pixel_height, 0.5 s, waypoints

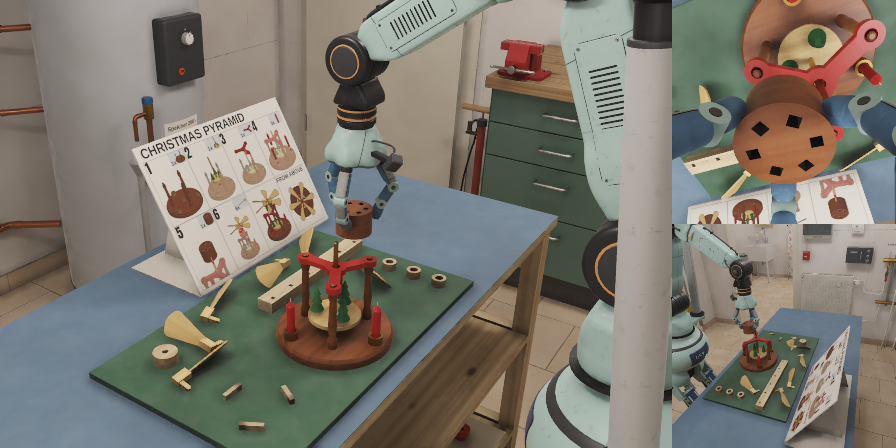R 38 502 1067, 0 100 1, -99 1 -13, 52, tips 0 -34 146, 30 17 146, -30 17 146. Base. Camera 738, 1 44 90, 100 -2 0

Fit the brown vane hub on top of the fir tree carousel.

R337218233499491501486t500525490i469483484m530481484 B500500500
